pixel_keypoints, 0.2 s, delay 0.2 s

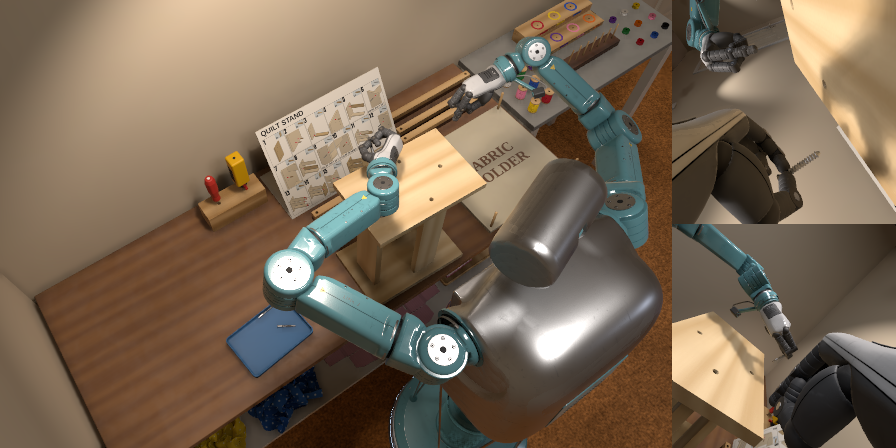R 290 -258 1463, -44 62 65, -80 6 -60, 0, tips 21 44 80, 17 48 125, 6 44 75. L 75 -201 1432, -55 -43 71, -75 63 -19, 0, tips 18 -37 106, 19 -53 108, 6 -43 69. Base. Camera 2397, -2 -51 -86

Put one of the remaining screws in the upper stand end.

R649280500622338500616338500t500500501i500500500m500500500 L610407502573376496579369497t501497499i501503498m500500500 B500500500
